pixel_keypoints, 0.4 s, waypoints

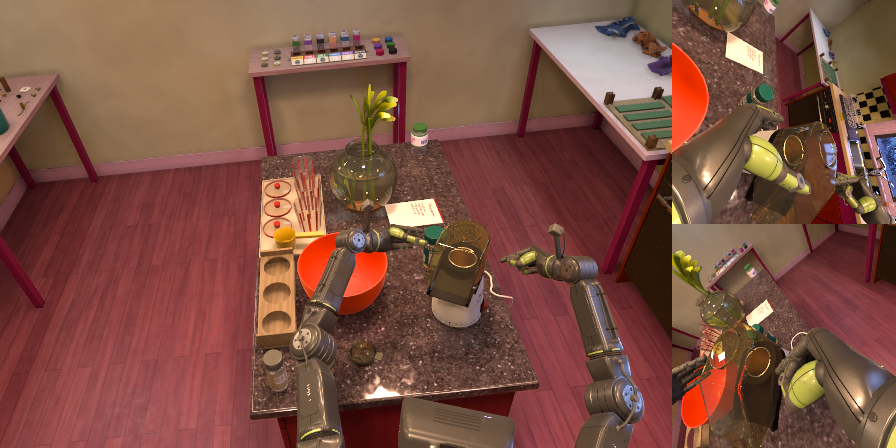R 454 100 1421, -81 20 55, 48 -32 82, 0, tips 21 44 80, 17 48 125, 6 44 75, -10 40 66, -23 39 60. L 239 40 1475, 98 18 -1, -6 26 -96, 96, tips 20 11 123, 21 -105 125, 4 -106 125, -12 -107 122, -29 -102 103. Base. Camera 2267, -7 -74 -66

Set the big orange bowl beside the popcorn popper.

R711544503665559503667555503t500500500i500500500m500500500r500500500l500500501 L541509497584529503581513493t495485500i500510501m500512500r500512500l501508504 B500500500
